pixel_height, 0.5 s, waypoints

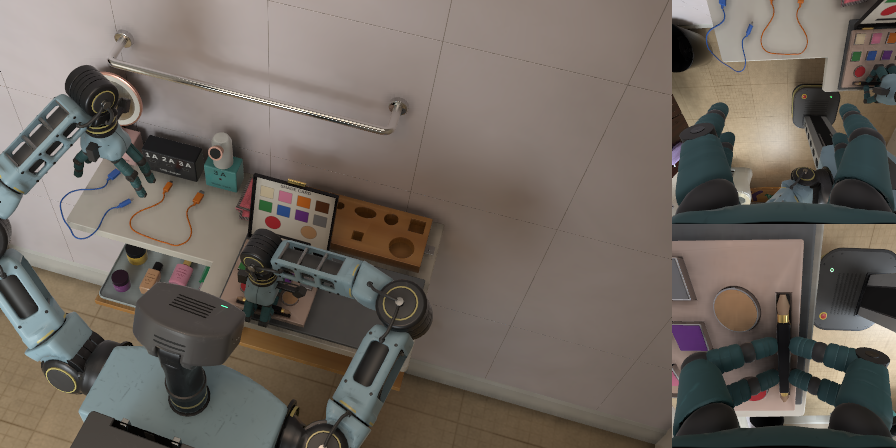R -70 1508 853, 0 100 0, -29 0 -96, 7, tips 19 -12 108, 19 12 108, -19 12 108, -19 -12 108. L -354 1204 963, 0 100 0, 95 0 -32, 112, tips 19 66 131, 19 -66 131, -19 -66 131, -19 66 131. Base. Camera 1525, 5 81 58, 100 -6 0

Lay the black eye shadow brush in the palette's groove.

R263308016500500500509t500495500i500506500m500505500r500494500 L113174321 B500500500
